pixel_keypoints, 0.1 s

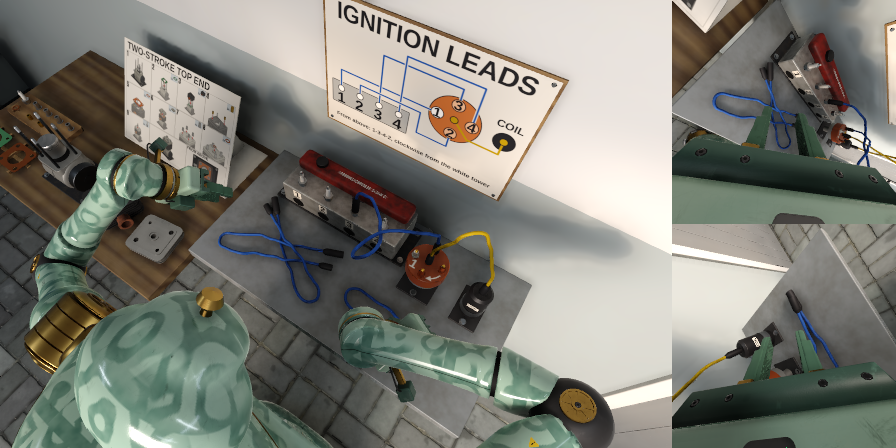R 175 238 804, 63 30 72, -67 68 31, 33. L -250 -63 901, 56 11 82, 82 -21 -54, 34. Base. Camera 948, -1 -51 -86

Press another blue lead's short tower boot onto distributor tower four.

R562681539604682534586711523 L335439500 B500500500
